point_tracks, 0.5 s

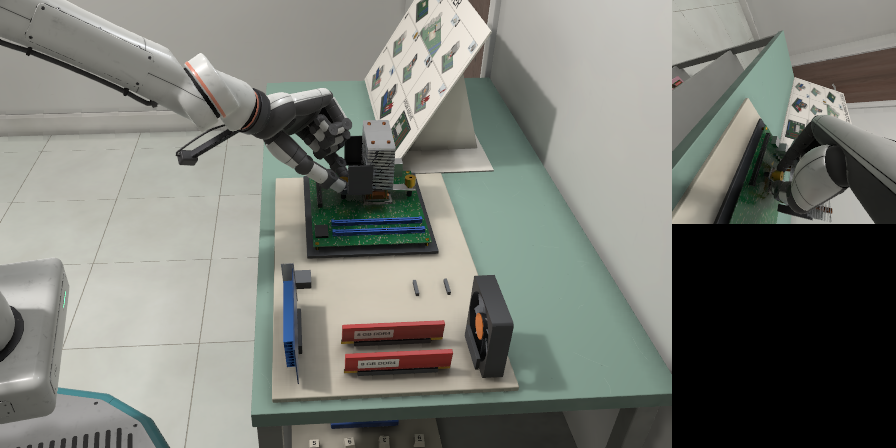R 7 -77 1099, 68 66 33, 21 -60 77, 6, tips 19 46 177, 23 82 178, 9 64 89, -14 60 79, -31 60 72. Base. Camera 644, 0 -81 -58
0: (287.7, 124.3, 1.060)
1: (337.7, 180.4, 1.089)
2: (340.9, 171.7, 1.110)
3: (0.019, 0.046, 0.177)
4: (0.023, 0.082, 0.178)
5: (0.009, 0.064, 0.089)
6: (-0.014, 0.060, 0.079)
7: (-0.031, 0.060, 0.072)
base: (0.000, 0.000, 0.000)

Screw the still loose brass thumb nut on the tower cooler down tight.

0: (288.8, 126.8, 1.047)
1: (339.6, 181.5, 1.086)
2: (340.1, 170.5, 1.112)
3: (0.021, 0.043, 0.176)
4: (0.022, 0.090, 0.178)
5: (0.009, 0.062, 0.101)
6: (-0.014, 0.058, 0.090)
7: (-0.031, 0.056, 0.080)
